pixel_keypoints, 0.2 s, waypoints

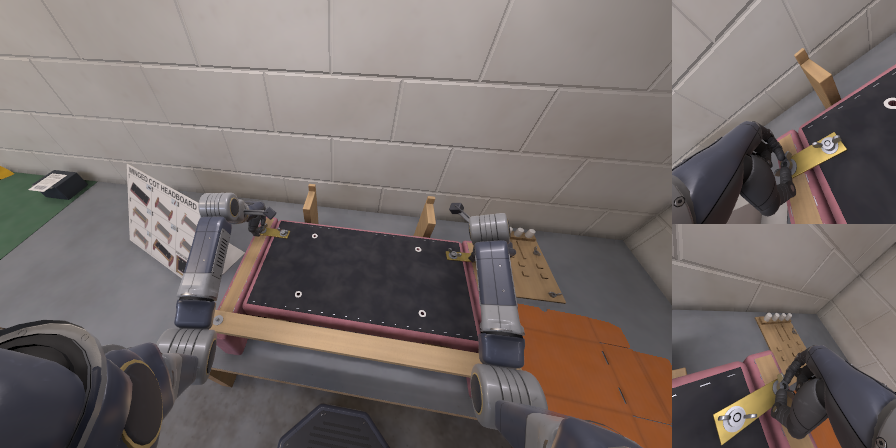R 414 99 726, 0 66 75, 88 -35 31, 3, tips 20 35 106, 18 60 109, 6 45 62, -10 43 56, -22 42 51. L -237 15 799, 0 66 75, -10 75 -66, 4, tips 18 -33 107, 18 -58 108, 7 -45 63, -10 -43 56, -22 -42 50. Base. Camera 769, 0 -66 -75

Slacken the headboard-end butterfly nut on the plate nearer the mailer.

R661510502639552503643549499t498512493i504482489m500500500r500500500l501499501 L416465499425509503426503495t500500499i500500499m500500500r500500500l500500500 B500500500
